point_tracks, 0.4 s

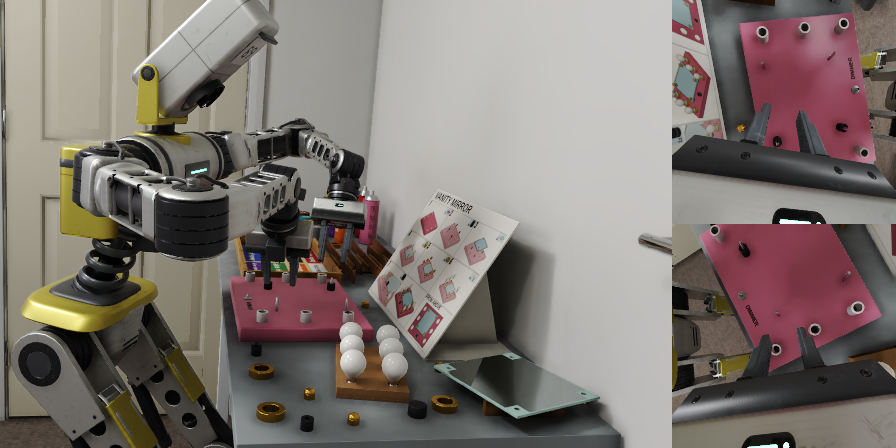R -101 96 1188, -4 77 63, 99 9 -5, 36. L -7 69 1359, -16 94 -30, -98 -11 15, 36. Base. Camera 430, 8 -98 -18
0: (278.3, 225.2, 1.112)
1: (264.0, 274.5, 1.190)
2: (294.5, 277.5, 1.187)
10: (340.4, 202.3, 1.395)
11: (318.3, 254.4, 1.363)
12: (344.9, 257.6, 1.355)
base: (0.000, 0.000, 0.000)

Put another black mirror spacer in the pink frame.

0: (285.9, 235.3, 1.016)
1: (269.7, 288.5, 1.093)
2: (303.0, 291.8, 1.090)
10: (324.7, 211.7, 1.303)
11: (297.2, 266.7, 1.276)
12: (324.6, 271.3, 1.260)
